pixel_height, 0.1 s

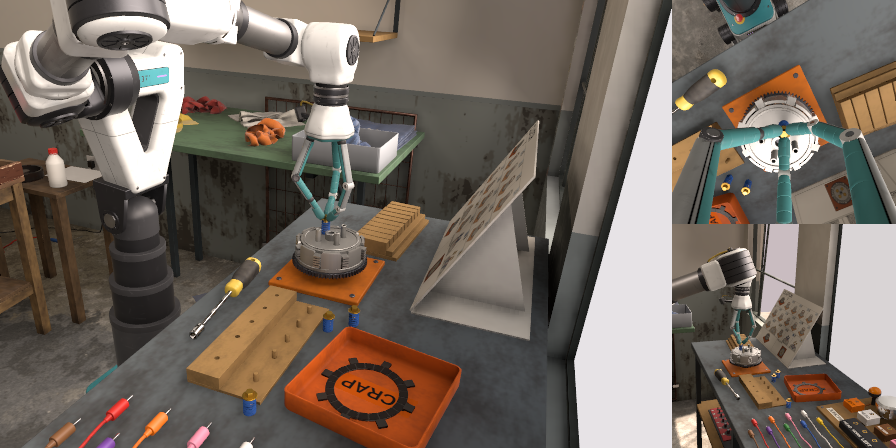R -2 367 893, 0 100 0, 98 0 20, 6, tips 0 -9 198, 9 4 198, -8 5 198. Base. Camera 482, 2 40 92, 100 -4 0

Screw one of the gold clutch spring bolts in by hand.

R325214113500582500494t500510496i486493494m515491493 B500500500
